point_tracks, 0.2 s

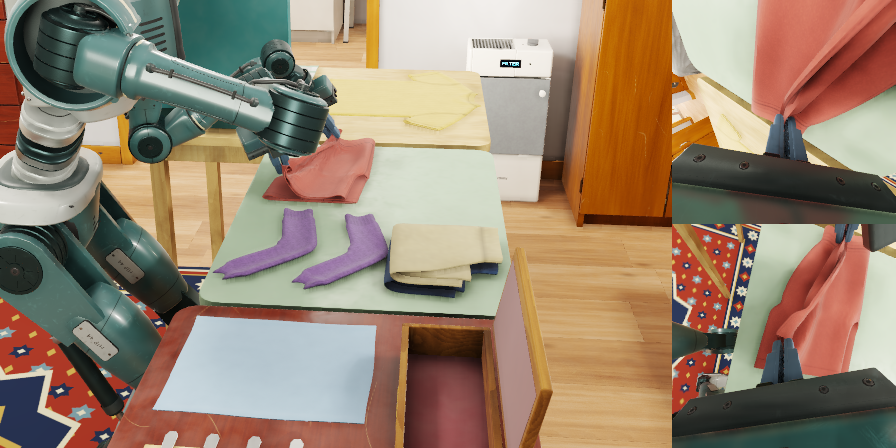R -102 -110 1661, 15 56 82, 91 -40 10, 3. L -7 -189 1852, 51 64 58, -86 40 31, 4. Base. Camera 1414, 0 -90 -43
0: (266.8, 122.7, 1.563)
1: (274.9, 166.7, 1.660)
2: (286.3, 161.8, 1.663)
10: (300.8, 90.7, 1.783)
11: (326.6, 134.7, 1.856)
12: (336.3, 129.8, 1.849)
base: (0.000, 0.000, 0.000)

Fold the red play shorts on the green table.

0: (265.4, 134.1, 1.572)
1: (273.6, 177.2, 1.669)
2: (284.2, 172.2, 1.671)
10: (299.8, 96.4, 1.788)
11: (325.9, 139.9, 1.862)
12: (334.9, 135.3, 1.855)
